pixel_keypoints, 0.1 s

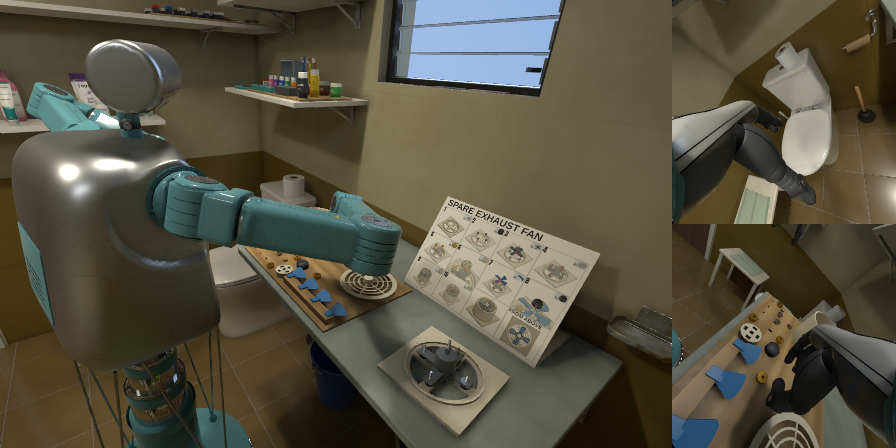R -48 94 1027, -4 90 42, -50 -39 77, 16, tips 17 25 107, 17 69 107, 6 44 74. L -559 -111 1296, -4 91 42, -28 40 -87, 96, tips 15 12 123, 21 -106 124, 4 -106 125. Base. Camera 627, 4 -91 -42

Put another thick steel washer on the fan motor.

R471481544473535547467530537t500501500i500500500m500500500 L347408500342463500362448500
